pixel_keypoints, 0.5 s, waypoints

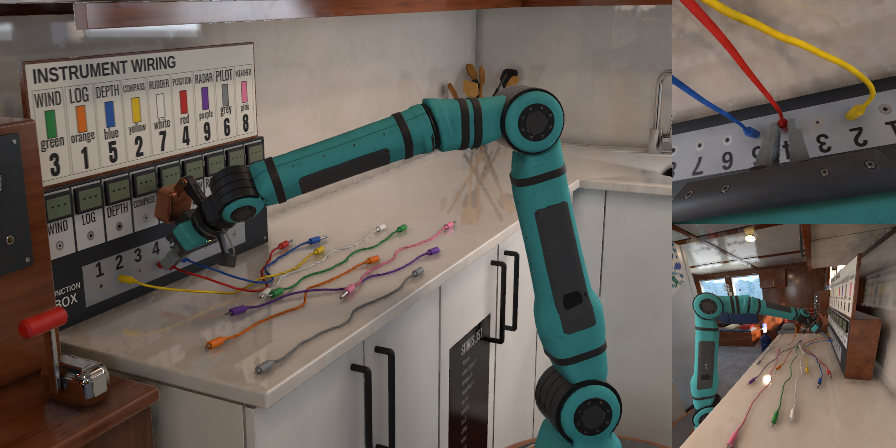R -319 72 1661, -63 56 54, -50 23 -83, 13. Camera 541, -2 -97 -25

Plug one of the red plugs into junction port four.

R364502504334550500328555507
